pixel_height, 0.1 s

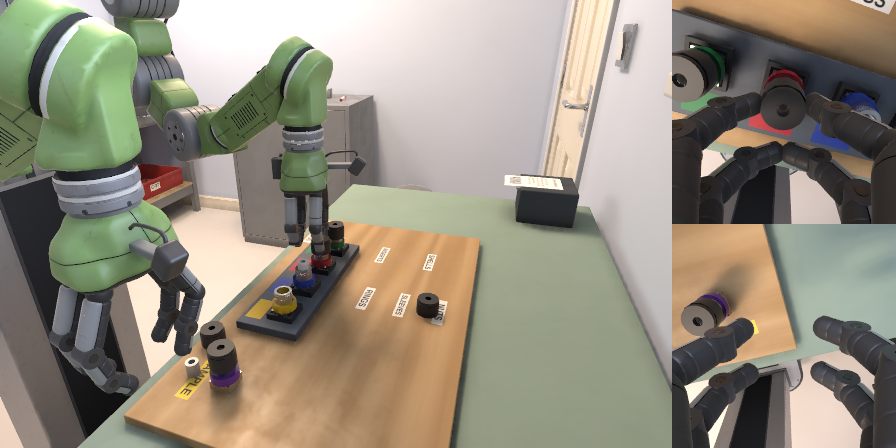R -186 266 314, 0 100 0, -56 0 -83, 40, tips 18 -28 147, 18 28 147, -18 28 147, -18 -28 146. L -50 295 608, 0 100 0, -10 0 -100, 25, tips 19 19 146, 18 -22 147, -18 -6 142, -18 5 142. Base. Camera 374, -1 40 91, 100 2 0

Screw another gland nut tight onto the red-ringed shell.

R143352108500500500499t500500500i500500500m500500500r500500500 L308239078500496500486t500499499i500503499m500500499r500500499 B500500500
